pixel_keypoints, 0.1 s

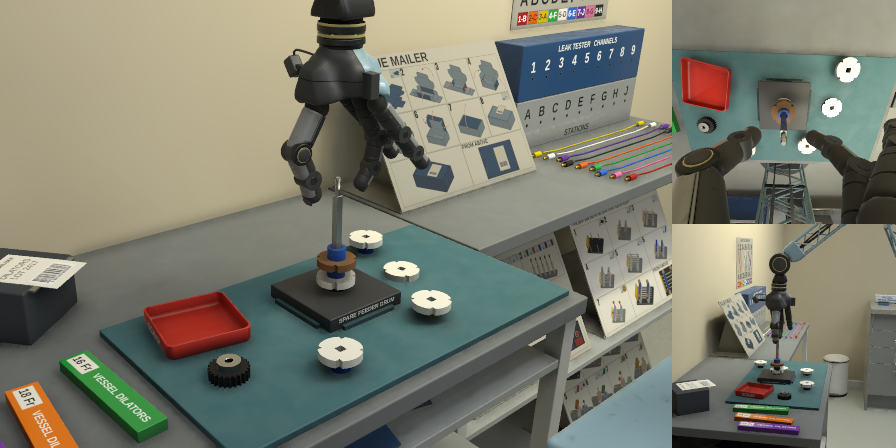R 3 -57 972, -2 92 38, 77 -23 60, 60, tips 0 -43 176, 30 124 157, 0 40 178, -30 124 157. Camera 505, 2 -92 -38

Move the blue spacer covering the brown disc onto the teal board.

R502351518475492516523473518t500499500i500500501m500500500r500500500
